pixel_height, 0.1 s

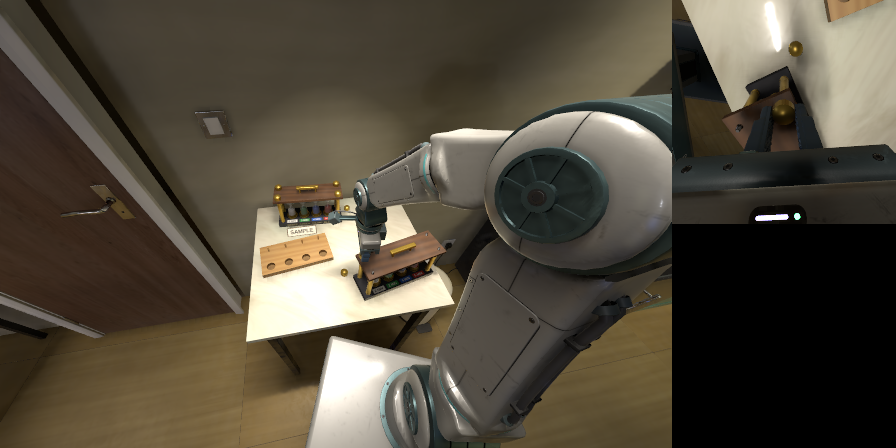R 82 536 371, 1 100 0, -3 0 100, 24. Base. Head 13 48. Camera 693, 0 74 67, 100 0 0

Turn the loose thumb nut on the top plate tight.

R363252156500563500493
